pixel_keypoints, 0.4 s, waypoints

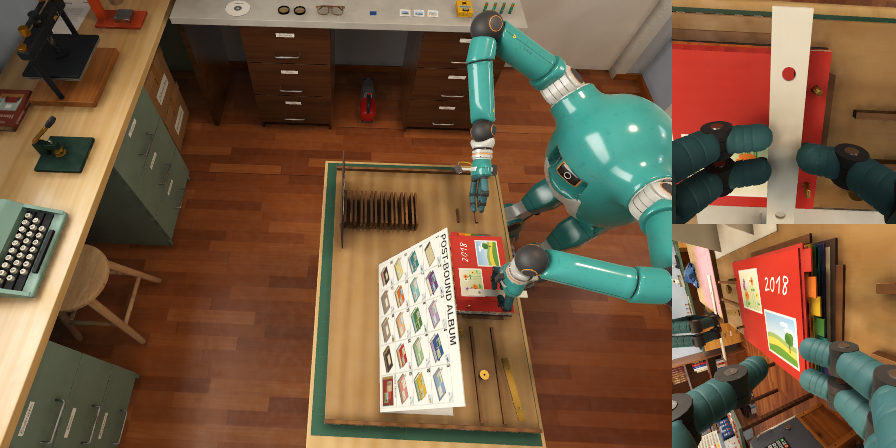R 445 -52 1272, -4 100 3, 6 -3 100, 20, tips 0 -19 145, 12 18 147, -12 18 147. L 456 194 1152, 2 47 88, -5 88 -47, 14, tips 0 16 130, 12 -15 131, -12 -15 131. Base. Camera 2002, 0 -48 -88

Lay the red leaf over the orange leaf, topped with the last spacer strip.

R643416500643473497640474504t500501500i500500500m500500500 L666588520651614522650604516t500497498i500502499m500502499 B500500500
